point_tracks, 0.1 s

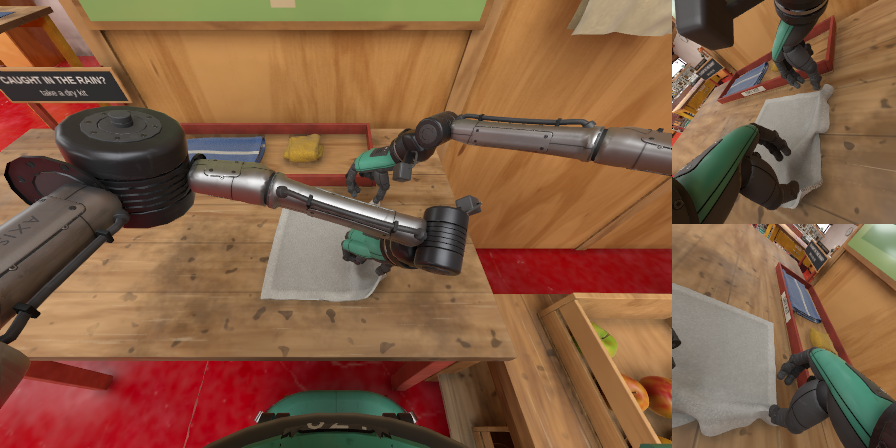R 71 -70 609, -1 61 79, -87 -40 30, 37, tips 15 21 124, 24 73 125, 7 73 126, -10 40 66, -21 39 59. L 66 71 502, 0 63 78, 63 60 -49, 37, tips 15 -21 124, 24 -73 126, 6 -73 125, -10 -40 66, -22 -39 59. Base. Head 0 46. Camera 1317, 0 -62 -78
0: (371.0, 151.0, 0.514)
1: (376.1, 197.9, 0.601)
2: (354.3, 189.1, 0.618)
3: (0.015, 0.021, 0.124)
4: (0.024, 0.073, 0.125)
5: (0.007, 0.073, 0.126)
6: (-0.010, 0.040, 0.066)
7: (-0.021, 0.039, 0.059)
10: (376.5, 220.1, 0.408)
11: (379.5, 269.5, 0.488)
12: (359.2, 249.8, 0.516)
13: (0.015, -0.021, 0.124)
14: (0.024, -0.073, 0.126)
15: (0.006, -0.073, 0.125)
16: (-0.010, -0.040, 0.066)
17: (-0.022, -0.039, 0.059)
base: (0.000, 0.000, 0.000)
head: (0.001, 0.800)

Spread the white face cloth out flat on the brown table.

0: (372.3, 142.9, 0.496)
1: (377.1, 193.3, 0.581)
2: (355.2, 182.7, 0.602)
3: (0.015, 0.020, 0.124)
4: (0.024, 0.074, 0.125)
5: (0.007, 0.074, 0.125)
6: (-0.010, 0.040, 0.065)
10: (360.3, 206.6, 0.396)
11: (364.1, 261.2, 0.473)
12: (347.7, 238.5, 0.505)
14: (0.024, -0.074, 0.126)
15: (0.006, -0.075, 0.125)
17: (-0.021, -0.039, 0.060)
